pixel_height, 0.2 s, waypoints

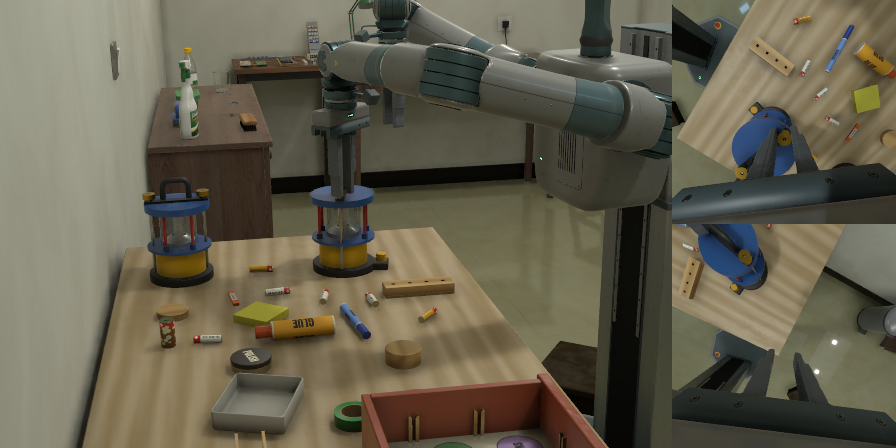R 119 421 2150, 0 100 0, -44 0 90, 35. L 0 500 1858, 0 100 0, -61 0 -79, 25. Base. Camera 688, -1 30 96, 100 3 0

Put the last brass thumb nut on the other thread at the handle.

L341188188500545500496
